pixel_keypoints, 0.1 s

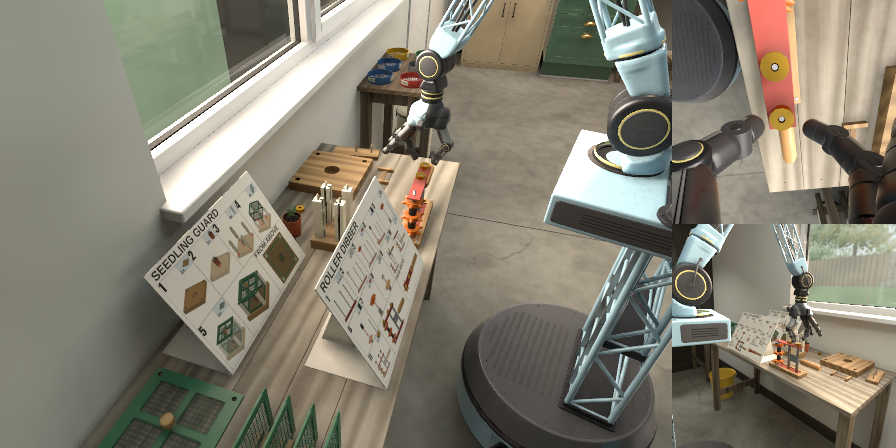R 267 -206 1339, 2 79 62, -87 -29 39, 39, tips 0 -32 176, 30 115 166, 0 30 178, -30 121 160. Camera 877, -3 -79 -61

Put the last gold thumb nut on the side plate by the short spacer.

R584335497590396494570386502i500509492m500500500r500502498
